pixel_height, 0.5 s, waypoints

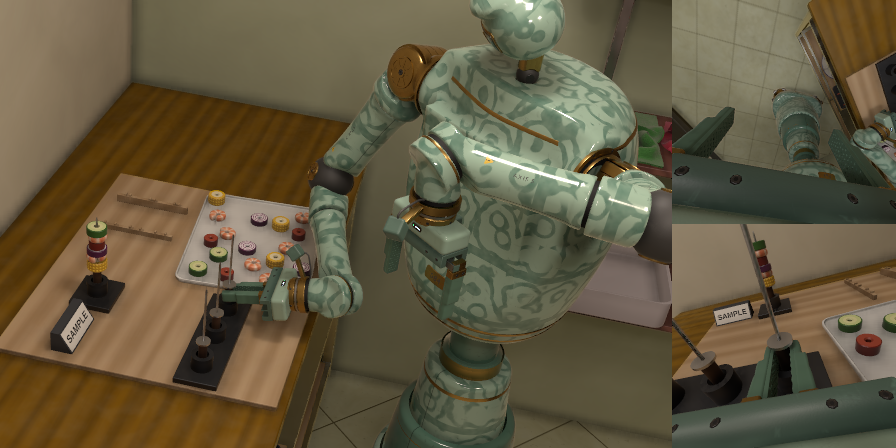R -61 1187 1577, -96 21 17, 18 0 98, 15. L 216 841 1172, 0 100 0, -59 0 81, 110. Base. Camera 1254, 6 54 84, 99 -12 0

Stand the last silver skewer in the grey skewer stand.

R229293064500500500519 L417285414 B500500500
